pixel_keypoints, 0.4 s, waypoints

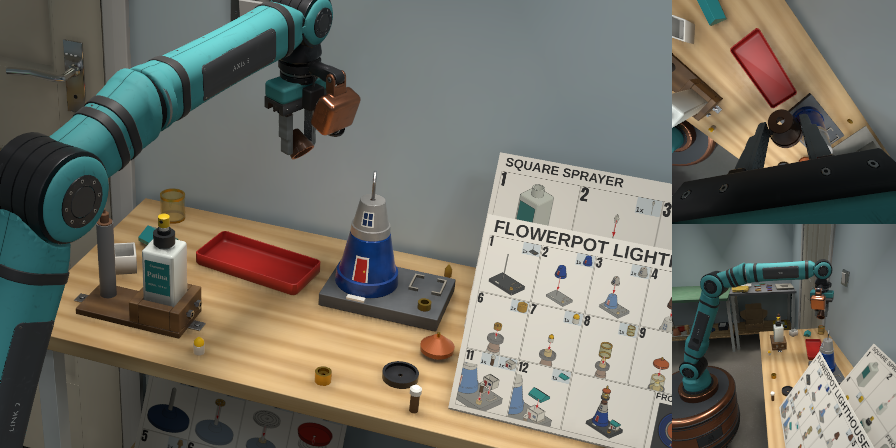R -63 -138 1882, -3 85 53, 72 -35 60, 41. Camera 1069, 5 -87 -49

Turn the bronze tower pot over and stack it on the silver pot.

R489271455458360470485350466
